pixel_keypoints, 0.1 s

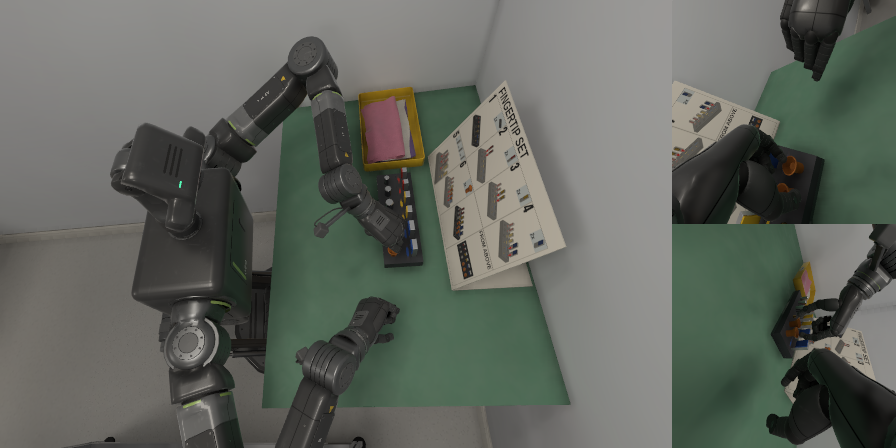R 118 221 728, 68 36 64, 7 -90 44, 25, tips 15 19 125, 15 75 126, 6 43 74, -10 40 66, -21 40 59. L 127 48 818, 26 33 91, -75 -53 40, 24, tips 15 -20 124, 15 -74 125, 6 -43 74, -10 -40 66, -21 -39 59. Base. Camera 846, -14 -44 -89

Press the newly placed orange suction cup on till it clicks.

R517630500551663498551628502t500500500i500500500m500500500r500500500l499500500 L544498505539516505556532503t500500500i500500500m500500500r500500500l500500499 B500500500
